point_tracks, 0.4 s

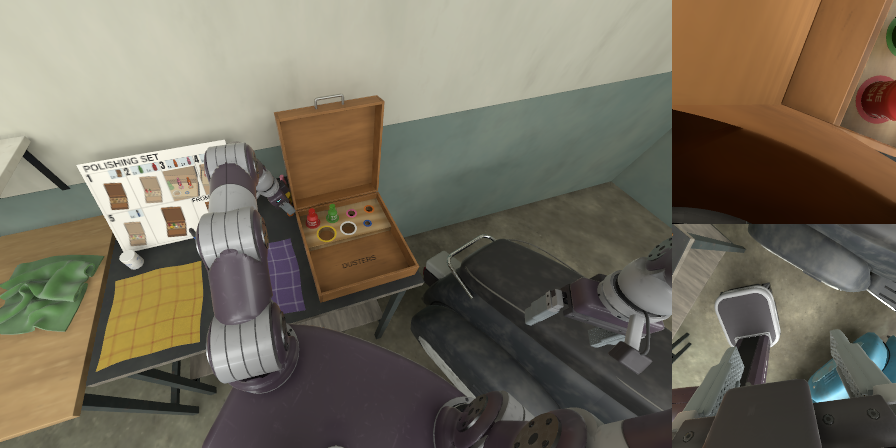R 403 181 479, 0 59 81, 93 29 -21, 94. L -171 -64 980, 33 41 85, 48 70 -53, 36. Base. Head 21 54. Camera 797, 0 -59 -81
0: (620.0, 300.7, 0.383)
1: (527.6, 313.7, 0.491)
2: (599.1, 337.2, 0.467)
10: (270.2, 188.3, 0.878)
11: (290.8, 210.7, 0.966)
12: (284.9, 200.4, 0.995)
base: (0.000, 0.000, 0.000)
head: (0.363, 0.936)

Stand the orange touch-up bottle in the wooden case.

10: (270.1, 188.2, 0.878)
11: (289.7, 208.8, 0.970)
12: (285.8, 202.0, 0.990)
